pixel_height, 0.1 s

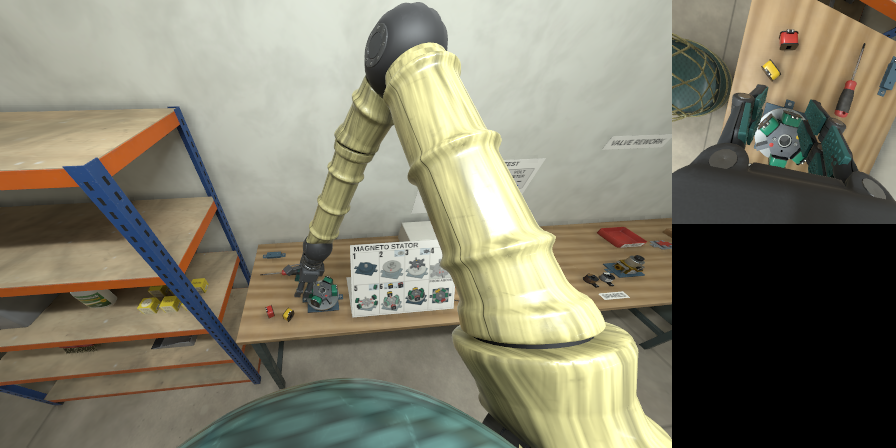R -123 709 461, -30 95 4, -11 -7 99, 52. Base. Camera 878, 0 66 75, 100 0 0

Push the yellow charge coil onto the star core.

R295296138499533509501 B500500500
